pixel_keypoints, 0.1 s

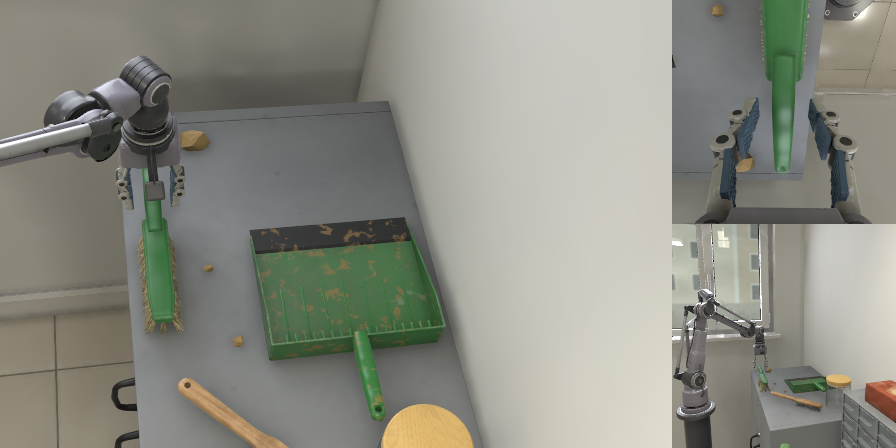R -260 -41 1352, -13 55 82, -98 8 -20, 51. Camera 1200, 13 -55 -82

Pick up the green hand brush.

R314389512340464511294468511
